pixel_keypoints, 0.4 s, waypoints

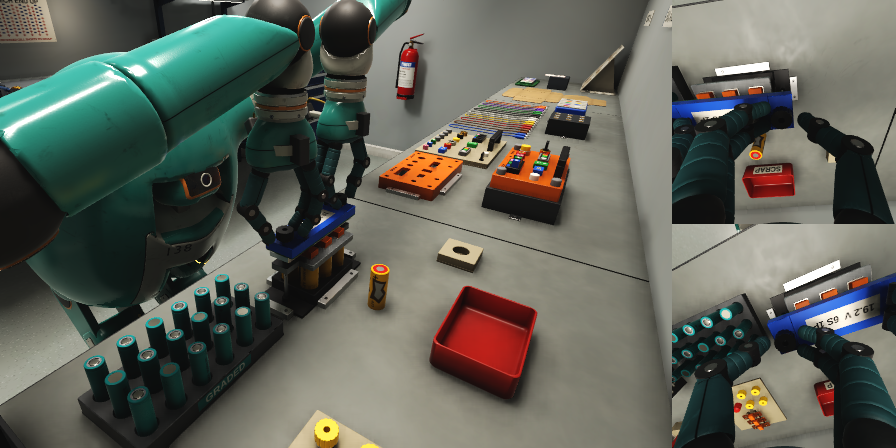R -68 5 527, -4 88 48, 77 -28 58, 30, tips 0 -24 145, 12 23 146, -12 23 146. L 8 -48 635, -3 88 47, 65 -33 68, 29, tips 0 24 145, 12 -22 146, -12 -23 147. Base. Camera 383, 4 -88 -47

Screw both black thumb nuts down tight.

R445372500436511506460499493t500506500i500495500m500496500 L507340500510449492497458509t500493500i500507500m500507500 B500500500
